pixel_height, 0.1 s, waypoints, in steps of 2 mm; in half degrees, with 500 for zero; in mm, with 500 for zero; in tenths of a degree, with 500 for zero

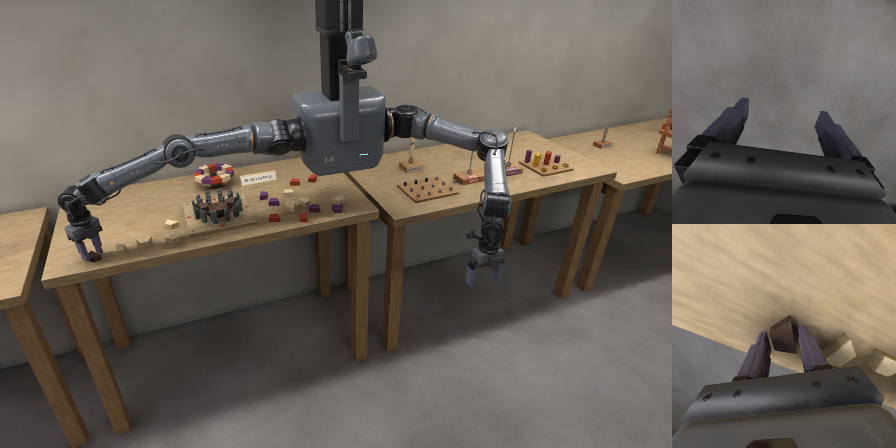R -842 896 1322, 0 100 0, 52 0 85, 41. L 492 1011 1303, 0 100 0, 95 0 31, 94. Base. Camera 1782, -1 51 86, 100 2 0

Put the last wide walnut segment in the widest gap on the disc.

R091252443500498500480 L482278386 B501500500
